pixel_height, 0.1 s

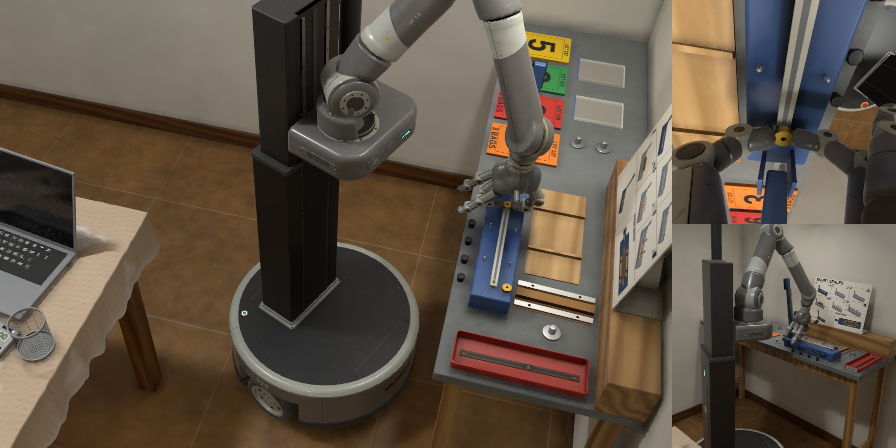R 450 1424 1369, 2 99 17, -99 -1 16, 15, tips 0 -21 157, 30 110 169, 0 18 159, -30 115 165. Base. Camera 1495, 2 74 67, 100 -2 0

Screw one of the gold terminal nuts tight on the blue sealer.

R506205072499556499485t500507497i500498501m500489494r500492505
